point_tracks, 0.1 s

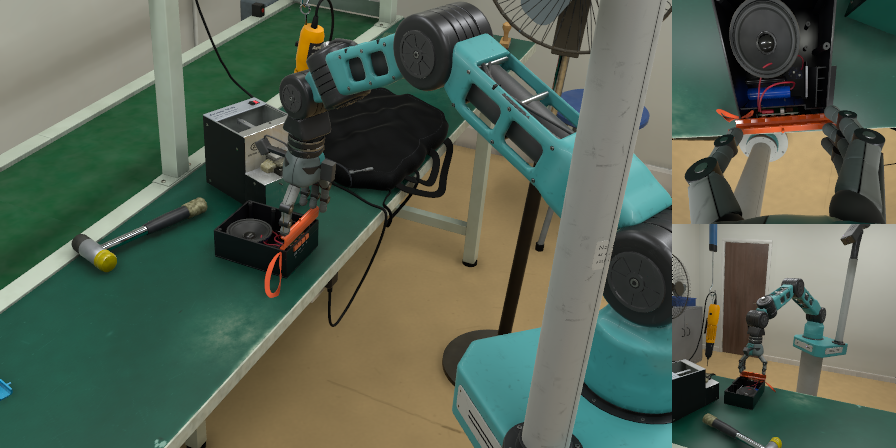R -60 -16 1572, -9 83 55, 45 -46 77, 83, tips 0 -51 121, 19 47 123, 0 47 122, -19 47 123. Camera 1657, 3 -85 -53
0: (304.3, 151.2, 1.506)
1: (284.4, 227.4, 1.532)
2: (313.4, 199.9, 1.611)
3: (0.000, -0.051, 0.121)
4: (0.019, 0.047, 0.123)
5: (0.000, 0.047, 0.122)
6: (-0.019, 0.047, 0.123)

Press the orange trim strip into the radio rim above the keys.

0: (303.7, 162.7, 1.517)
1: (286.6, 236.3, 1.548)
2: (311.3, 212.6, 1.616)
3: (0.000, -0.043, 0.123)
5: (0.000, 0.047, 0.124)
